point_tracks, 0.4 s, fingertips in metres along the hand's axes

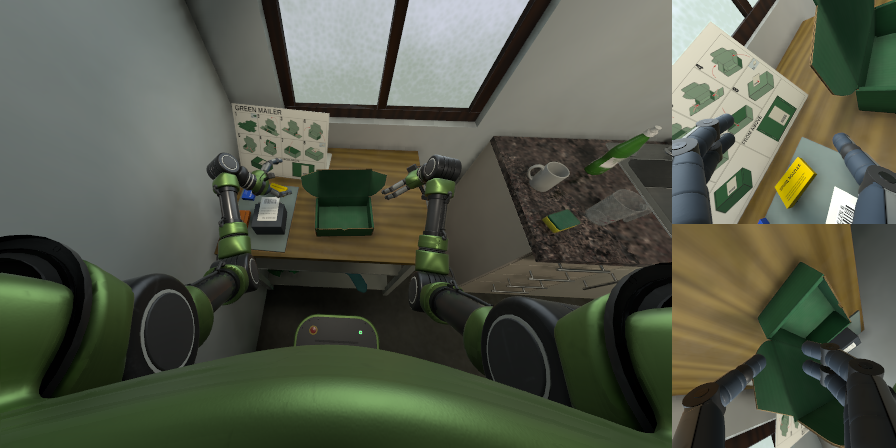R 205 -124 849, -62 29 73, -58 46 -67, 39, tips 0 -28 146, 12 28 146, -12 28 146. L -211 -185 889, 54 -34 77, 31 93 19, 108, tips 0 63 146, 12 -62 147, -12 -62 147. Base. Camera 864, 0 -47 -88
0: (417.2, 176.5, 0.762)
1: (392.1, 187.5, 0.869)
2: (385.7, 193.2, 0.830)
3 thumb: (0.000, -0.028, 0.146)
4 index: (0.012, 0.028, 0.146)
5 middle: (-0.012, 0.028, 0.146)
10: (257.4, 182.3, 0.796)
11: (287.6, 191.7, 0.901)
12: (276.0, 160.4, 0.876)
13 thumb: (0.000, 0.063, 0.146)
14 index: (0.012, -0.062, 0.147)
15 middle: (-0.012, -0.062, 0.147)
base: (0.000, 0.000, 0.000)

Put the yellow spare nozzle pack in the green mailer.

0: (420.4, 162.7, 0.790)
1: (394.3, 173.0, 0.895)
2: (391.5, 182.5, 0.861)
3 thumb: (0.000, -0.029, 0.146)
10: (259.8, 175.2, 0.824)
11: (287.0, 187.9, 0.933)
12: (265.3, 168.2, 0.947)
13 thumb: (0.000, 0.064, 0.145)
